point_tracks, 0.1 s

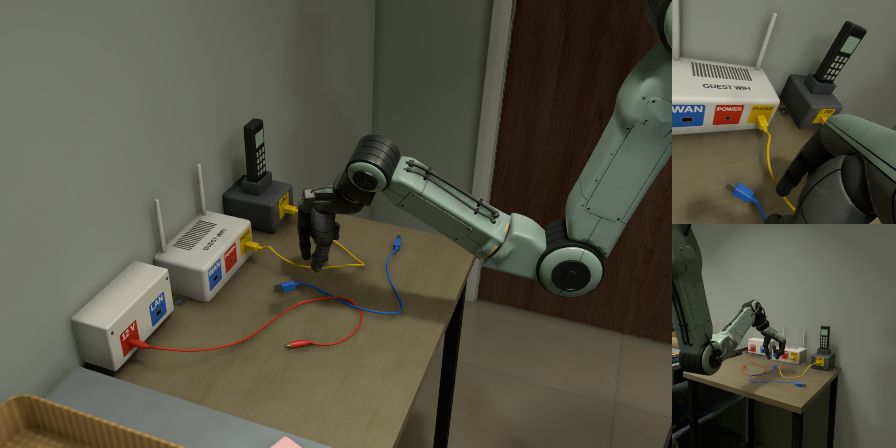R -43 58 1317, -14 89 42, -41 -44 80, 10, tips 19 36 148, 21 77 150, 8 53 90, -13 48 80. Base. Camera 1608, 0 -85 -53
0: (320.1, 194.7, 1.267)
1: (314.2, 259.5, 1.305)
2: (307.9, 251.5, 1.329)
3: (0.019, 0.036, 0.148)
4: (0.021, 0.077, 0.150)
5: (0.008, 0.053, 0.090)
6: (-0.013, 0.048, 0.080)
base: (0.000, 0.000, 0.000)

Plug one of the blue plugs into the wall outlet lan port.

0: (329.2, 198.0, 1.267)
1: (314.4, 261.1, 1.306)
2: (309.9, 252.2, 1.330)
3: (0.019, 0.035, 0.148)
4: (0.022, 0.078, 0.150)
5: (0.008, 0.053, 0.089)
6: (-0.013, 0.049, 0.080)
